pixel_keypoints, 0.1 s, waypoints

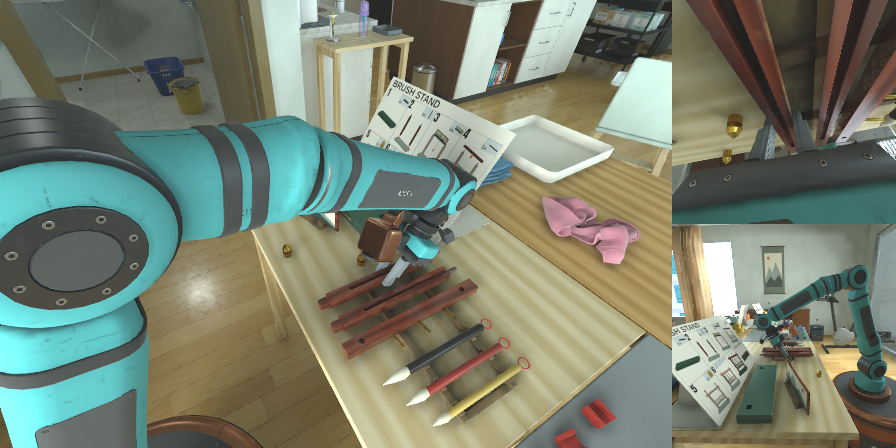R 103 109 682, -46 80 38, 47 59 -66, 24. Camera 571, -1 -74 -67

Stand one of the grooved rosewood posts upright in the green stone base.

R583474445547542438553551459
